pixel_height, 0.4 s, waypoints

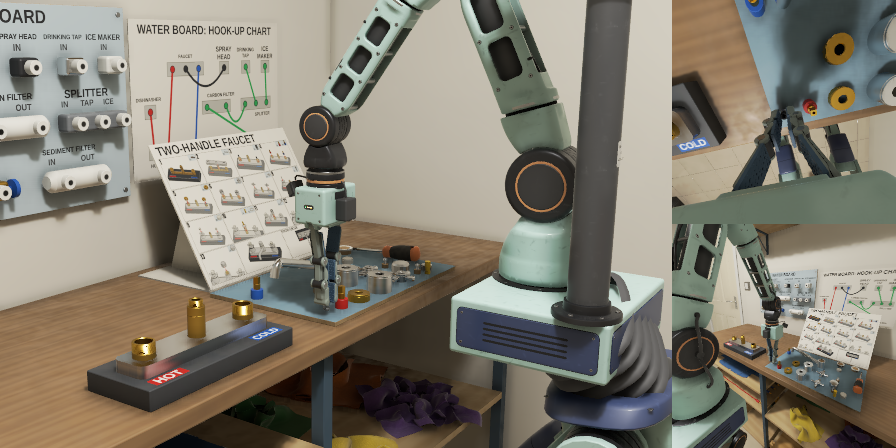R -14 418 1377, 1 100 0, 56 0 83, 11. Base. Camera 467, 0 21 98, 100 -1 0

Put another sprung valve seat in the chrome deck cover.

R299272093501499500489 B501501500
